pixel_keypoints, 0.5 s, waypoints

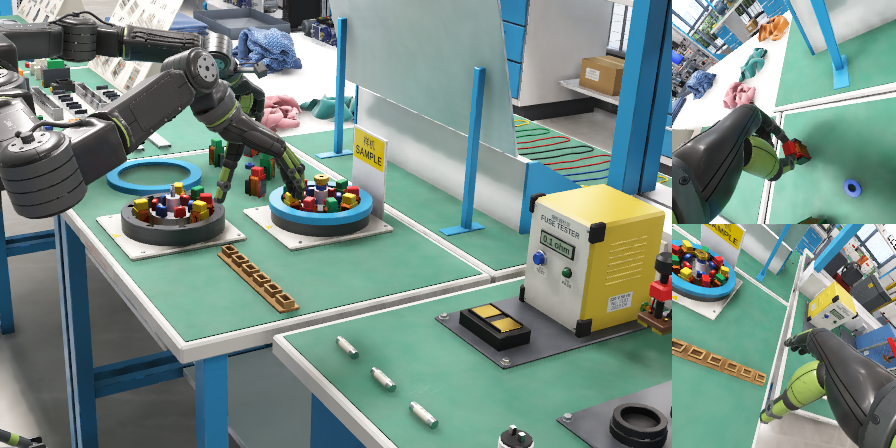R -121 -49 1539, -3 92 39, 93 -11 35, 96, tips 15 -12 123, 21 106 124, 4 106 125, -13 107 122, -28 104 102. L -195 -215 2281, -3 92 39, -50 32 -80, 8, tips 15 -30 124, 16 -62 125, 7 -44 69, -10 -40 61, -21 -40 55. Base. Camera 733, 3 -92 -38

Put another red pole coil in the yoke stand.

R421339500 L412265489410345491415341487t501490497i501510497m500500495r500499496l500499497 B500500500
